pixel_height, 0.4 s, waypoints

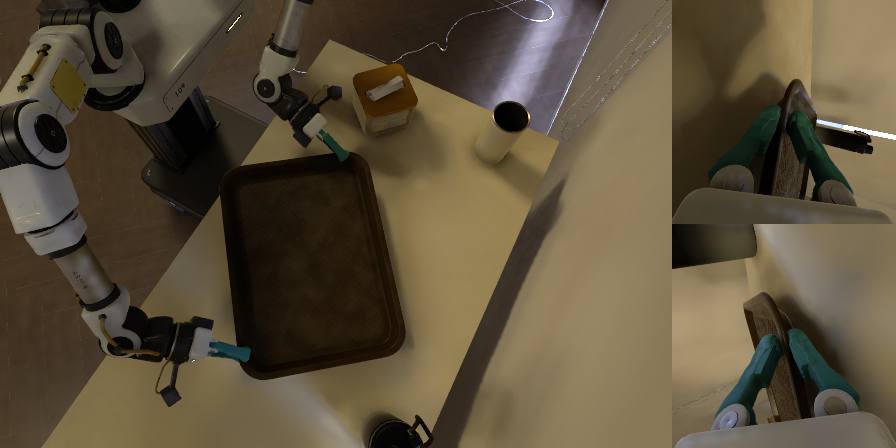R -169 808 49, 87 46 -15, -48 87 -9, 5. L 9 806 445, 71 39 -59, 9 -88 -47, 6. Camera 879, 0 94 34, 100 0 0

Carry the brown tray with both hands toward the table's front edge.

R228308072500506499495 L336124072501506499495
